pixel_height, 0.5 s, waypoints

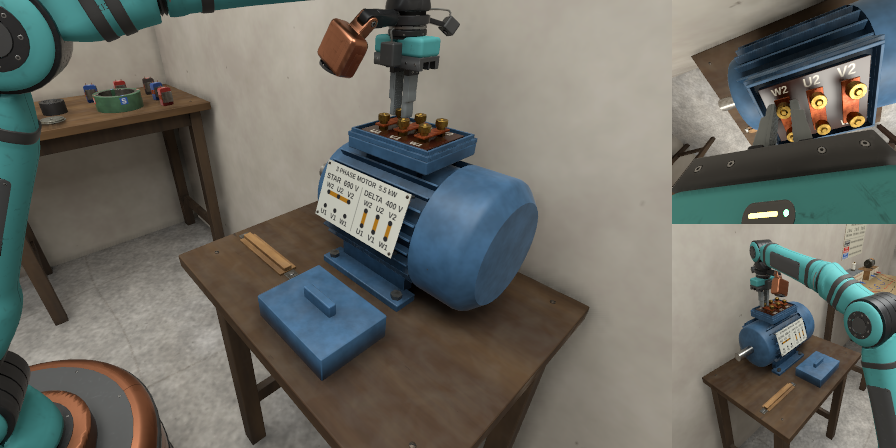R 117 179 701, 0 100 0, 58 0 -81, 18. Base. Camera 489, -1 52 86, 100 1 0

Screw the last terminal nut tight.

R401108310500379500510 B500500500
